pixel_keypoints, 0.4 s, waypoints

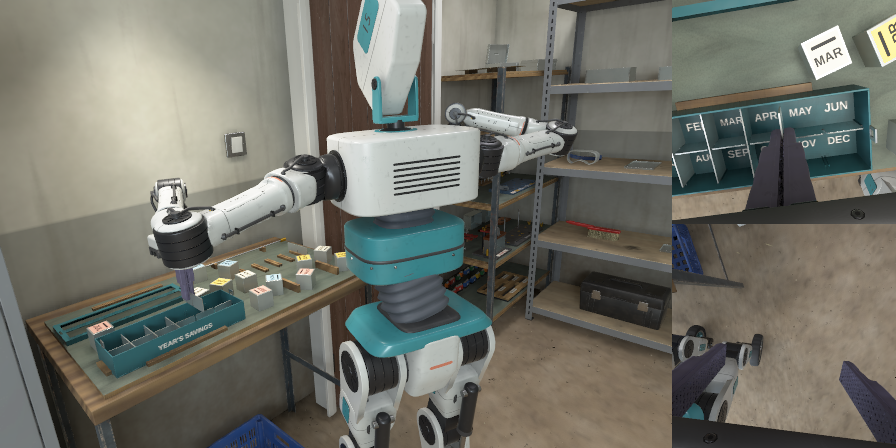R 380 -94 1422, 6 95 29, 93 -16 34, 128. L -367 173 1089, 6 96 29, 70 -24 67, 1. Base. Camera 566, -6 -95 -29

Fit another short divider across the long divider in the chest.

R616400500 L347553509356618507351620511 B500500500
